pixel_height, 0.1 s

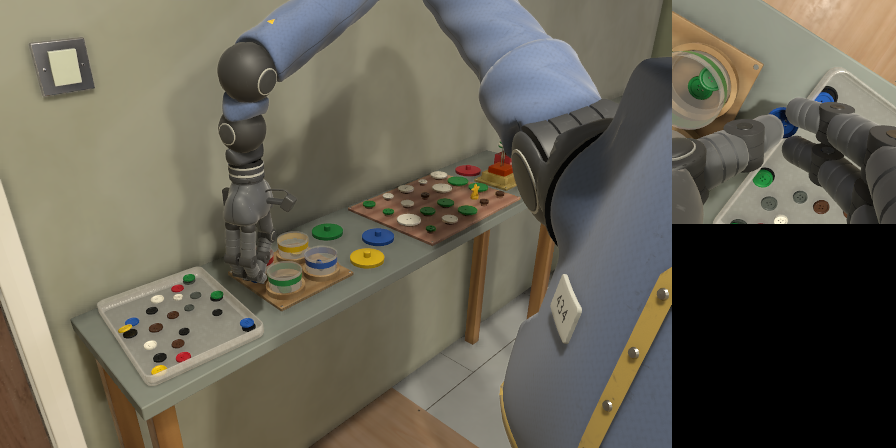R -163 507 860, -1 100 0, -36 0 -93, 0, tips 0 -12 177, 15 11 178, -15 10 179. Base. Camera 612, -1 44 90, 100 3 0

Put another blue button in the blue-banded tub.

R283267105500506498501t500505498i500497499m500495498
